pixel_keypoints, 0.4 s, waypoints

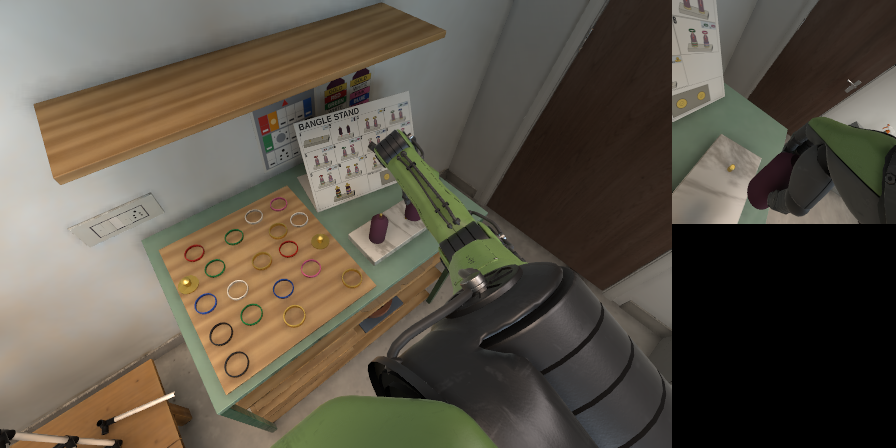R 222 -76 852, 5 69 72, 87 -38 30, 43, tips 15 20 124, 21 77 126, 4 77 126, -13 71 121. Base. Head -37 53. Camera 827, 0 -60 -80

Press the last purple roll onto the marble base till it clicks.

R595416550577465562591458552t503535488i499475494m501485496r500500500
